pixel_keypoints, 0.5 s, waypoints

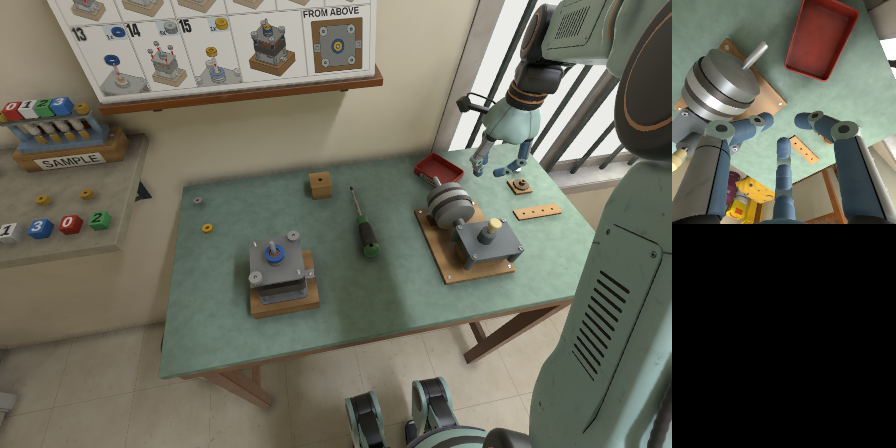R 316 -120 645, -1 60 80, 87 -40 30, 29, tips 0 -22 147, 19 12 146, -20 11 147. Base. Camera 571, 0 -59 -81

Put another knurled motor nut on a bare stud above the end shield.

R712336688680406662690393664t500501500i500500500m500500500
